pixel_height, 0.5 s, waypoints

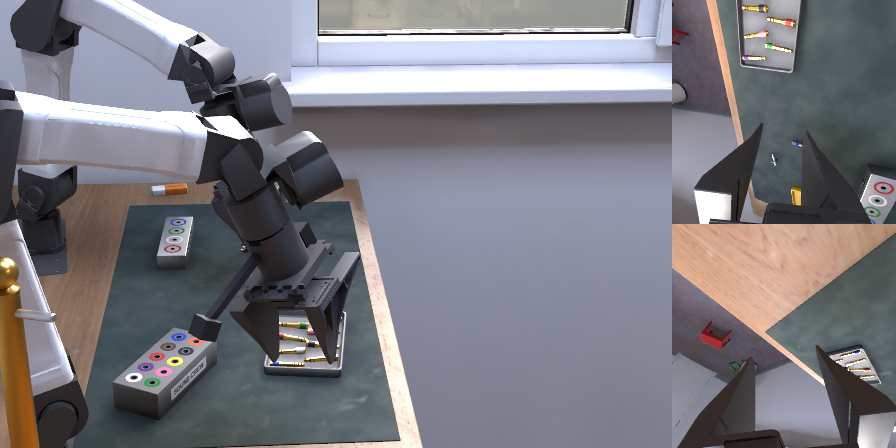R -32 642 1028, 39 92 10, -82 29 49, 75. L -95 670 1380, 36 93 -2, -92 36 17, 50. Camera 767, 1 43 91, 100 -1 0

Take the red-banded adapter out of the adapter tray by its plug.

L274256089515545502494
